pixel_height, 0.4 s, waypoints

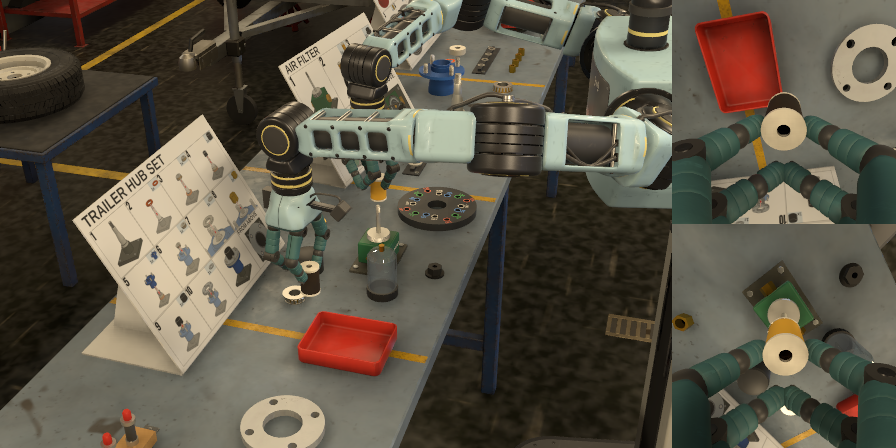R 31 730 1431, 0 100 0, 57 0 -82, 22, tips 19 -18 130, 19 20 130, -19 5 125, -19 -5 125. L -86 713 1127, 0 100 0, -49 0 -87, 22, tips 18 19 130, 19 -20 131, -19 -5 125, -19 5 125. Base. Camera 904, -2 50 87, 100 4 0

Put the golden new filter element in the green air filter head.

R369190154500500500485t500524489i500463480m500481488r500519488 L297265191500500500485t500475489i500538477m500519487r500481487 B500500500
